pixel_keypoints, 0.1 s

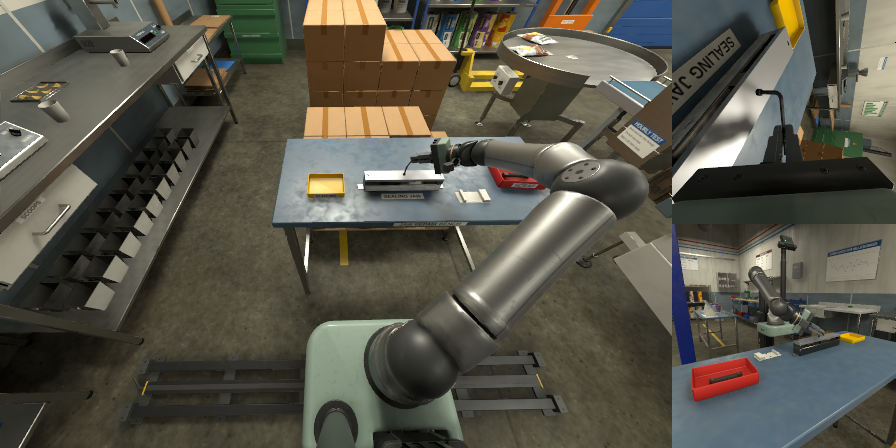R 289 -240 823, -72 -12 68, -40 -74 -54, 4. Base. Camera 633, 0 -58 -81

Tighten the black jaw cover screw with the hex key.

R612405481581408492579402500 B500500500
